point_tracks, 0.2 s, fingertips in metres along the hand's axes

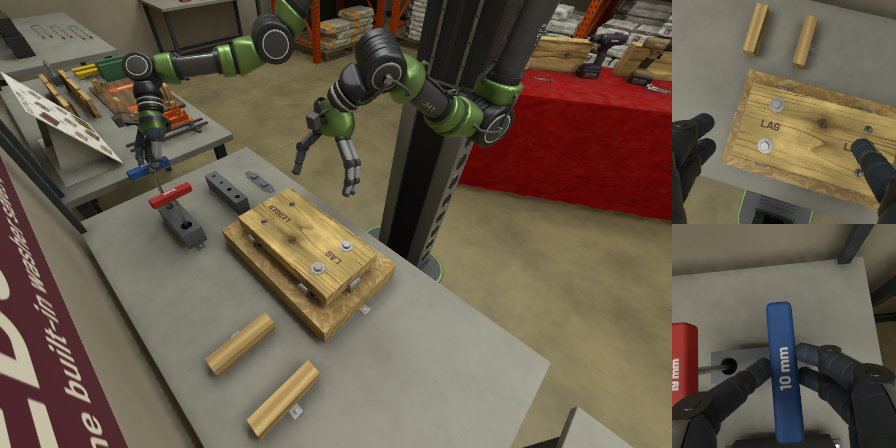R -519 -163 835, -33 84 43, -71 -52 47, 17, tips 0 -17 145, 12 17 146, -12 17 147. L -28 -95 620, -19 89 41, -83 -37 42, 116, tips 0 68 146, 12 -66 147, -12 -66 147. Base. Camera 1525, 2 -68 -73
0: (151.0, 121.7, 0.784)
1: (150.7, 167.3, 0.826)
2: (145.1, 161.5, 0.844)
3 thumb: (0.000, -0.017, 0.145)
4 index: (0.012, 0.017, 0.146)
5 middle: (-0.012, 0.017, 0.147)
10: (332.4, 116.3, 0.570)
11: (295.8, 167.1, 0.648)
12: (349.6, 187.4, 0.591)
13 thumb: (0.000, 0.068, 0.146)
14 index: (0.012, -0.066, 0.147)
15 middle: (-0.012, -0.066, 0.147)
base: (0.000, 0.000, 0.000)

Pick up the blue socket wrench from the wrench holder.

0: (154.0, 101.0, 0.756)
1: (152.4, 148.1, 0.802)
2: (148.9, 144.7, 0.812)
3 thumb: (0.000, -0.008, 0.141)
4 index: (0.012, 0.009, 0.144)
5 middle: (-0.012, 0.008, 0.144)
10: (332.7, 116.3, 0.570)
11: (296.0, 167.0, 0.648)
12: (349.8, 187.4, 0.591)
13 thumb: (0.000, 0.068, 0.145)
